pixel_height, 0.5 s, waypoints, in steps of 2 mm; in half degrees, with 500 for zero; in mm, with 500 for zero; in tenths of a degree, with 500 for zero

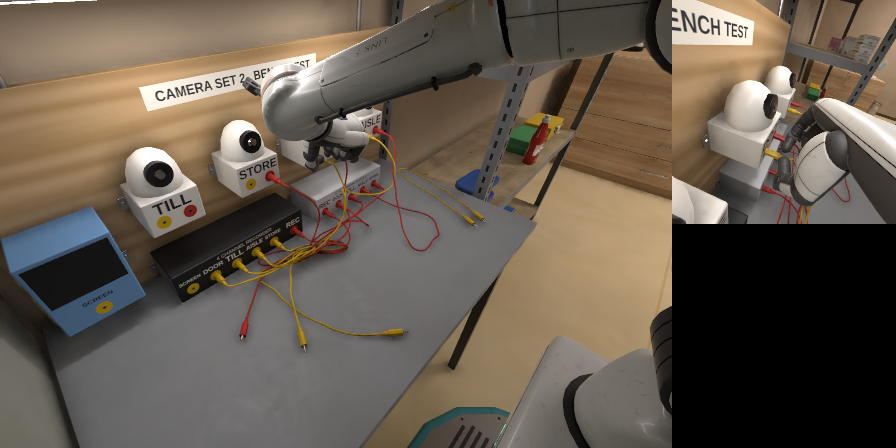R -28 347 671, -16 90 40, 68 -19 71, 0, tips 23 52 155, 26 83 158, 9 64 88, -14 62 79, -32 59 72. Base. Camera 1344, 0 63 78, 100 0 0

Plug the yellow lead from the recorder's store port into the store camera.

R343165507503461498511t501492500i499507499m500498515r500497511l501497507 B500500500
